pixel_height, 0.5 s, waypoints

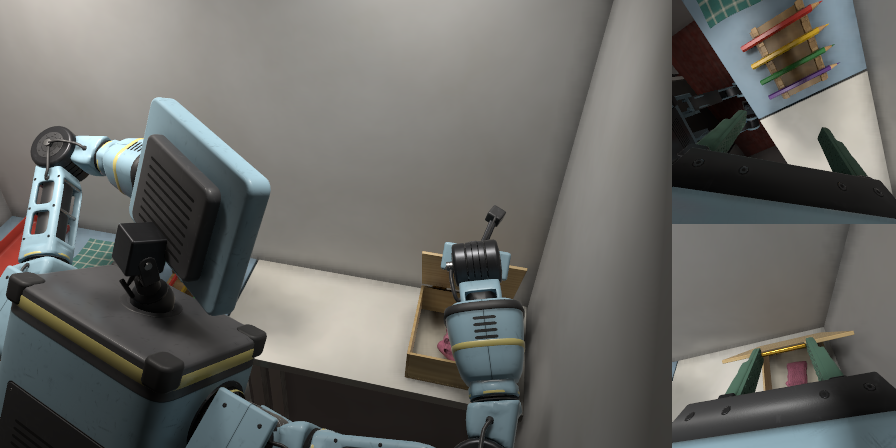R 255 793 851, 20 64 74, 96 1 -27, 60. L -288 909 960, 0 100 0, 81 0 58, 100. Base. Camera 1072, 0 64 77, 100 1 0

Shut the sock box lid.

R463318201499500501497 L204264164500499500500 B500500500
